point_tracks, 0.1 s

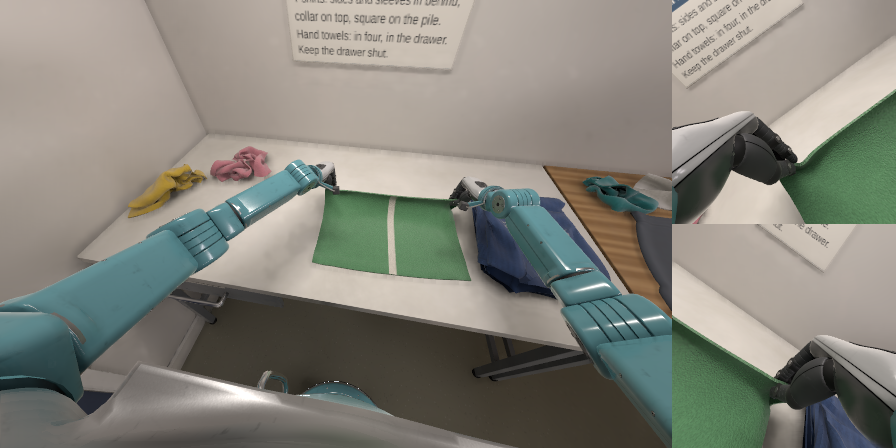R 378 -75 720, -12 35 93, 17 -91 37, 0, tips 16 38 124, 22 49 125, 4 48 126. L -13 -130 768, 22 41 88, -19 91 -37, 0, tips 12 -40 124, 22 -49 125, 5 -49 125. Base. Head 10 50. Camera 1397, 0 -64 -77
0: (479.2, 179.8, 0.609)
1: (452.6, 202.4, 0.716)
2: (452.5, 197.0, 0.724)
3: (0.016, 0.038, 0.124)
4: (0.022, 0.049, 0.125)
5: (0.004, 0.048, 0.126)
10: (321.5, 162.6, 0.662)
11: (330.7, 187.7, 0.765)
12: (331.8, 182.8, 0.772)
13: (0.012, -0.040, 0.124)
14: (0.022, -0.049, 0.125)
15: (0.005, -0.049, 0.125)
base: (0.000, 0.000, 0.000)
head: (0.176, 0.873)

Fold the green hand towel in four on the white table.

0: (479.0, 180.1, 0.611)
1: (452.6, 202.5, 0.719)
2: (452.5, 197.0, 0.726)
3: (0.020, 0.075, 0.104)
4: (0.017, 0.023, 0.111)
5: (0.005, 0.035, 0.118)
10: (321.6, 162.7, 0.664)
11: (330.7, 187.5, 0.767)
12: (331.8, 182.6, 0.774)
13: (0.020, -0.076, 0.104)
14: (0.018, -0.025, 0.112)
15: (0.005, -0.038, 0.118)
